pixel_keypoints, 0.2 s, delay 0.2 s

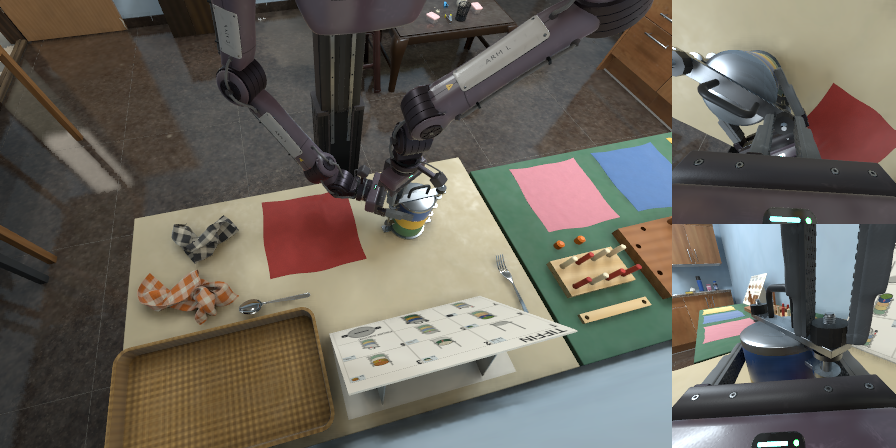R 210 -62 878, 96 26 -15, -30 82 -49, 95. L 154 -70 825, -1 51 86, -74 57 -35, 24. Base. Camera 844, 1 -51 -86

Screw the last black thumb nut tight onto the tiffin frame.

R533450500578444498571488503 L567413500550468497566449503 B500500500
